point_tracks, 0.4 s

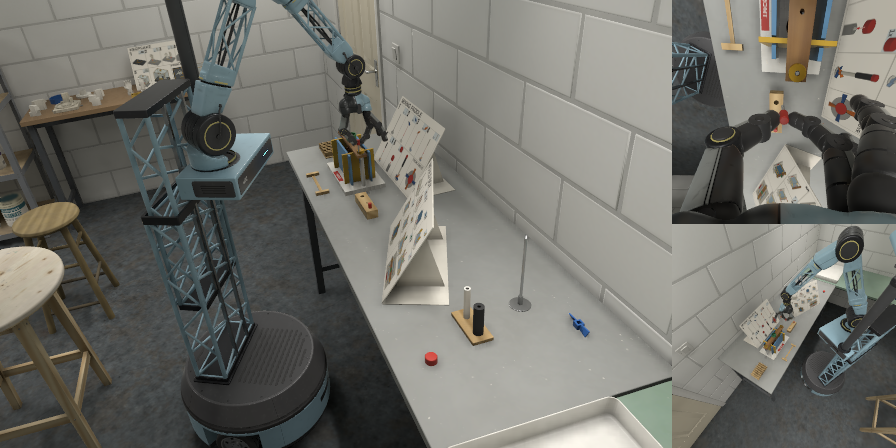R 82 -317 2015, 12 84 52, 96 -23 16, 8, tips 0 -17 175, 30 94 176, 0 14 178, -30 94 176. Base. Camera 1034, -11 -85 -52
0: (353.9, 107.4, 1.953)
1: (353.5, 138.9, 2.013)
2: (360.7, 137.3, 2.018)
3: (0.000, -0.017, 0.175)
4: (0.030, 0.094, 0.176)
5: (0.000, 0.014, 0.178)
6: (-0.030, 0.094, 0.176)
base: (0.000, 0.000, 0.000)

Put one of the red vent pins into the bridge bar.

0: (349.9, 91.5, 2.029)
1: (350.3, 122.1, 2.091)
2: (355.3, 121.1, 2.094)
3: (0.000, -0.006, 0.171)
5: (0.000, -0.002, 0.171)
